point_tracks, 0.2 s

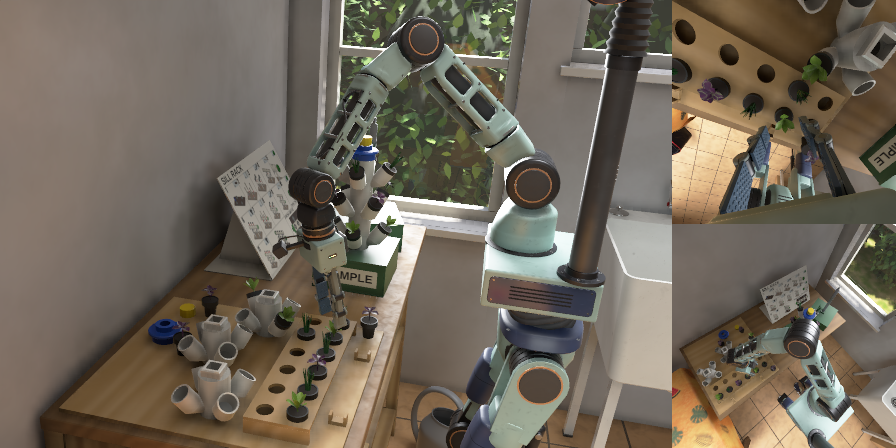R -9 179 1395, 13 88 45, -47 -34 81, 54. Base. Camera 790, 5 -93 -36
0: (322.6, 259.9, 1.341)
1: (339.2, 318.1, 1.365)
2: (322.4, 302.0, 1.425)
base: (0.000, 0.000, 0.000)

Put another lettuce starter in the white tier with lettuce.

0: (324.3, 270.6, 1.354)
1: (340.8, 328.1, 1.378)
2: (324.1, 311.7, 1.438)
